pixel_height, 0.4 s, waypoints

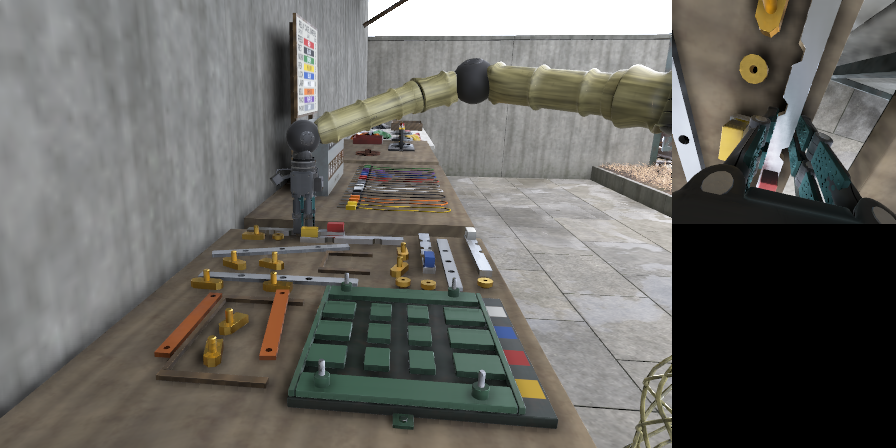R -82 346 1266, 0 100 0, 10 0 99, 26. Base. Camera 373, 0 26 97, 100 -1 0

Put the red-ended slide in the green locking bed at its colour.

R304213060500500500474 B500500500
